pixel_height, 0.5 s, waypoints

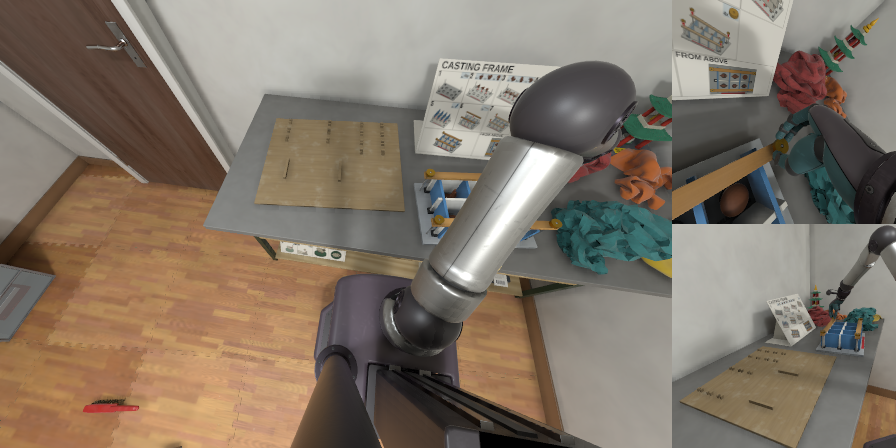R 618 552 446, -1 100 0, 80 1 60, 19, tips 15 30 124, 24 62 125, 6 67 125, -10 43 56, -22 42 51. Base. Camera 671, 0 90 44, 100 0 0

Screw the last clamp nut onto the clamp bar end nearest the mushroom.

R535173121500574497498t500500500i500501500m500500499r500500500l500500500 B500500500
